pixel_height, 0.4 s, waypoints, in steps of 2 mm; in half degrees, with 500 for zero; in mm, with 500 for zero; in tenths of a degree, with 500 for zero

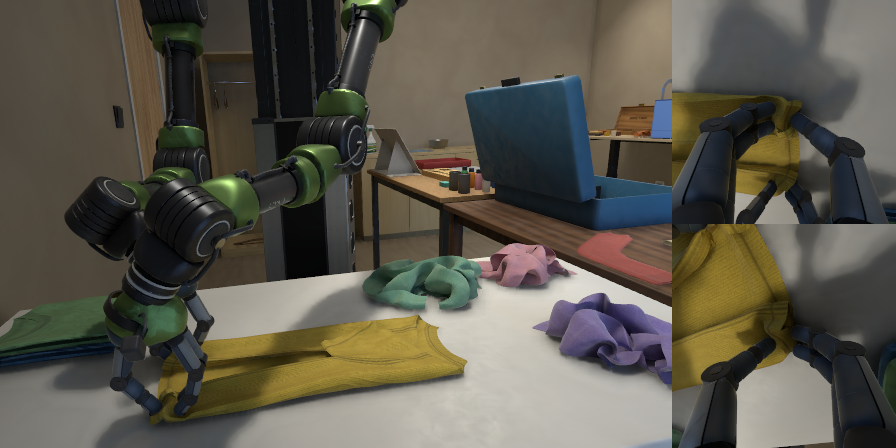R -252 330 591, 6 100 1, -99 6 11, 17, tips 0 -17 145, 12 16 147, -12 17 146. L -226 331 465, 6 100 1, -99 7 -13, 16, tips 0 16 145, 12 -17 146, -12 -17 146. Base. Camera 1149, -1 24 97, 100 4 0

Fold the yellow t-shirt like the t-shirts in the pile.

R186348408500500500488t500506500i500493500m500494501 L173401407500500500484t500493500i500507501m500506500 B500500500
